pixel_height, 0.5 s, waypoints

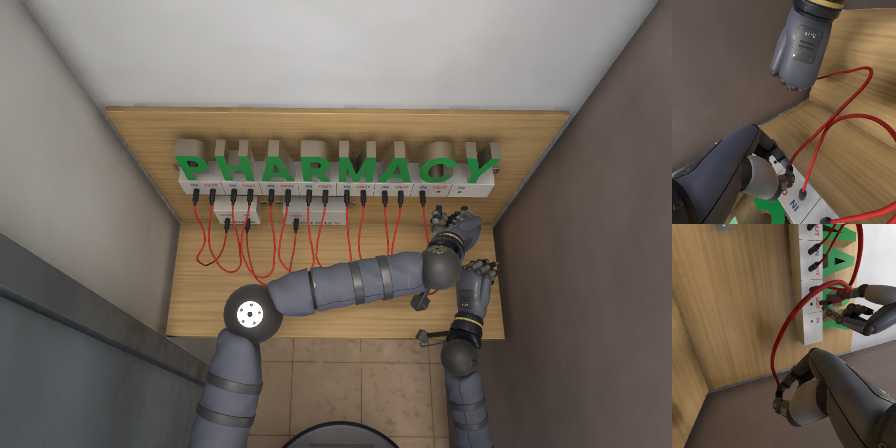R 332 1120 365, 65 45 62, -30 -59 75, 2, tips 13 33 124, 16 56 126, 6 45 63, -10 43 56, -22 41 51. L 215 983 426, -24 51 83, -92 -38 -4, 0, tips 14 -36 124, 16 -57 125, 7 -45 63, -10 -44 56, -22 -42 51. Base. Camera 1287, 0 92 39, 100 0 0

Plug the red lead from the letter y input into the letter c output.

R485266167500500500498t502511497i502490497m500500500r500500500l501500501 L440210300500501500501t502493498i501508498m500500500r500501500l500500500 B500500500
